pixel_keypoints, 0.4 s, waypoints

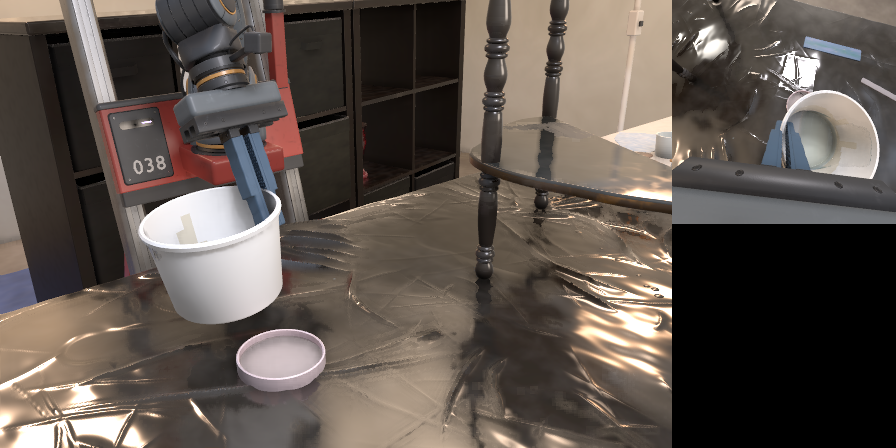R -84 -6 749, 32 95 3, -74 27 -61, 7. Camera 412, -4 -93 -37

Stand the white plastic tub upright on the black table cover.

R348402524373538507356543513
